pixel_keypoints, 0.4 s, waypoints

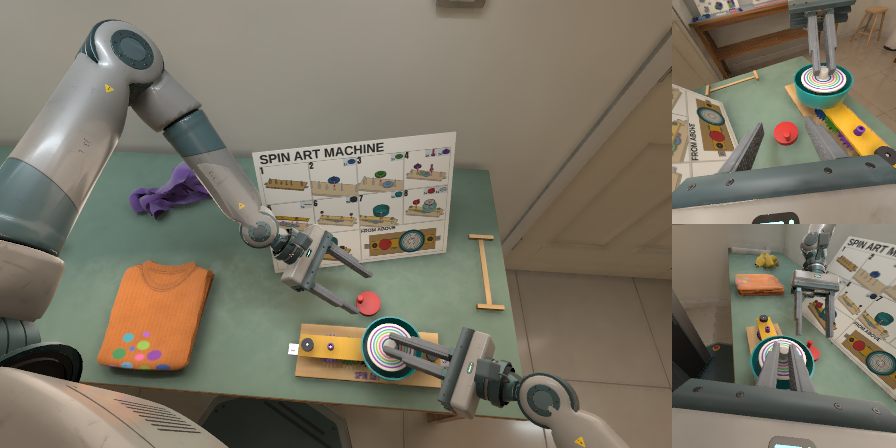R 109 229 700, -75 -9 65, 47 -77 44, 16. L 50 144 799, 76 54 35, -36 81 -47, 76. Base. Camera 832, -2 -51 -86

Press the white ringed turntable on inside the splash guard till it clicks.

R617711503555686509559671499 B500500500
